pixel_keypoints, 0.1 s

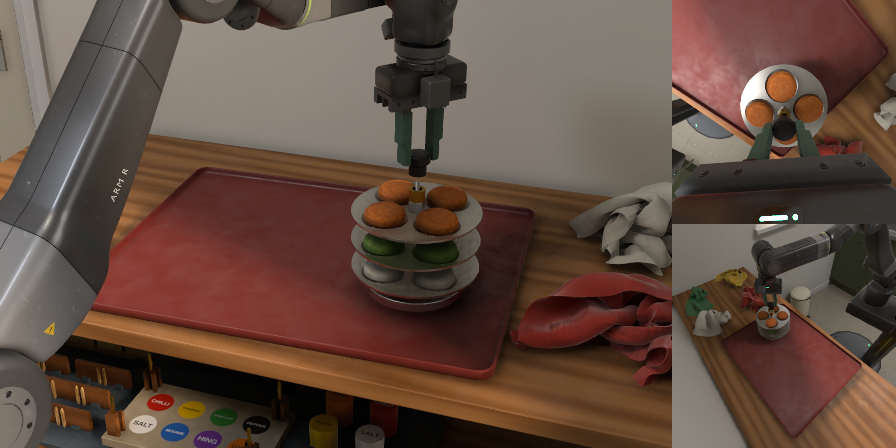R 108 -94 1215, 1 88 47, 89 -22 40, 32. Base. Camera 702, -1 -88 -47

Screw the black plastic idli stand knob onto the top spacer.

R584266502567401504594391500 B500500500
